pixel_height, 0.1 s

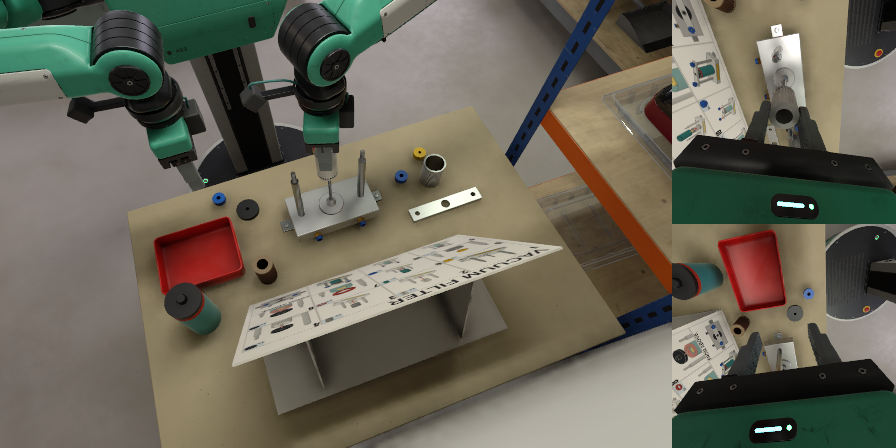R -240 529 376, 0 100 -1, -34 1 94, 60. L -32 547 408, 0 100 0, 0 0 100, 35. Base. Camera 745, -3 89 45, 100 3 0

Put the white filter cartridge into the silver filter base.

R191164216 L325153194500500500466 B500500500
